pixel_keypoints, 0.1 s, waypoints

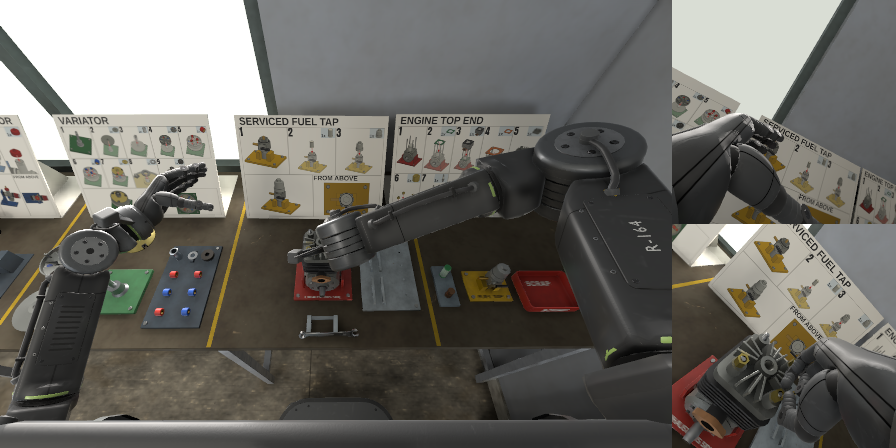R -5 53 578, 1 60 80, -7 -80 60, 0, tips 8 36 88, 16 49 90, 5 37 59, -9 35 51, -18 33 46. L -255 -73 524, 90 -17 41, 35 84 -42, 81, tips 13 10 103, 18 -89 104, 3 -89 105, -11 -90 102, -24 -88 86. Base. Head 0 53. Camera 673, 0 -60 -80

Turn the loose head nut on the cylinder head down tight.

R495483500496546493496525508t506485502i500509501m500501502r500499503l500500504 L294454502 B500500500 E499500
